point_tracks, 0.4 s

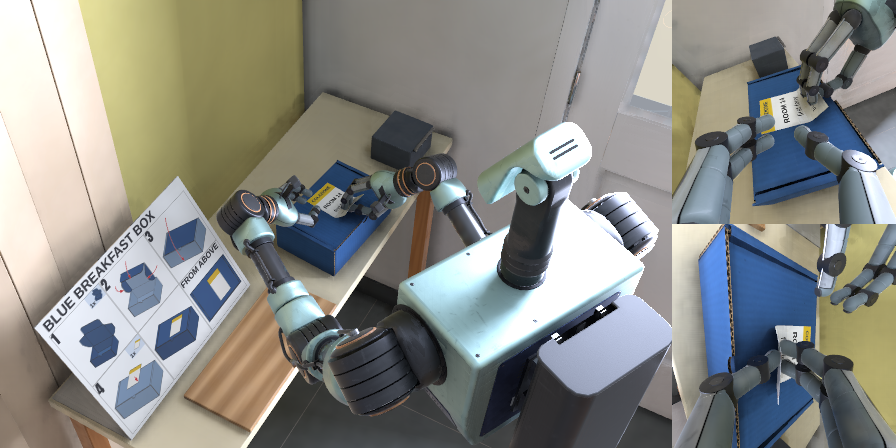R 31 -45 1849, -72 26 64, -57 -75 -33, 0, tips 0 -11 144, 12 3 146, -12 1 146. L -58 -45 1808, 53 -11 84, 63 71 -31, 20, tips 0 19 145, 12 -18 147, -12 -18 147. Base. Camera 2248, 1 -67 -74
0: (390.7, 187.0, 1.772)
1: (351.5, 206.1, 1.853)
2: (346.4, 199.2, 1.846)
3: (0.000, -0.011, 0.144)
4: (0.012, 0.003, 0.146)
5: (-0.012, 0.001, 0.146)
10: (274.8, 207.3, 1.707)
11: (313.8, 208.8, 1.801)
12: (302.2, 195.7, 1.814)
13: (0.000, 0.019, 0.145)
14: (0.012, -0.018, 0.147)
15: (-0.012, -0.018, 0.147)
base: (0.000, 0.000, 0.000)

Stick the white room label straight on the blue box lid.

0: (390.5, 187.3, 1.774)
1: (351.4, 206.4, 1.854)
2: (346.2, 199.5, 1.848)
3: (0.000, -0.004, 0.141)
4: (0.012, -0.008, 0.141)
5: (-0.012, -0.004, 0.144)
10: (274.5, 214.3, 1.720)
11: (313.1, 215.3, 1.815)
12: (301.6, 202.3, 1.827)
13: (0.000, 0.019, 0.146)
